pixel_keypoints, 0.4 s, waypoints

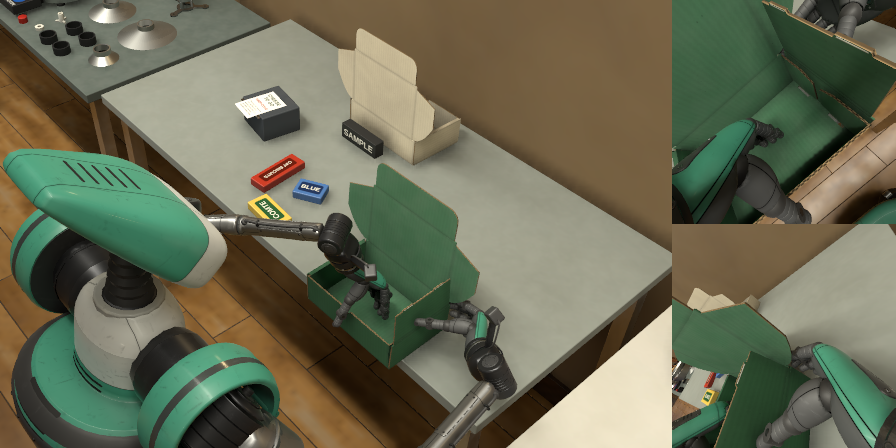R 199 171 1580, -76 -25 61, 65 -27 71, 96, tips 15 -12 123, 21 106 124, 4 106 125, -13 107 122, -28 103 103. L 51 188 1637, -21 88 43, -82 9 -57, 96, tips 15 12 123, 21 -105 124, 4 -106 125, -13 -107 121, -28 -104 102. Base. Camera 2066, 1 -73 -68

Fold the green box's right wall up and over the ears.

R652654503581643502612611501t501500500i500500500m501499500r500499500l500502498 L538565506500647503545636504t499500500i500500500m500489498r500501501l500500500 B500500500
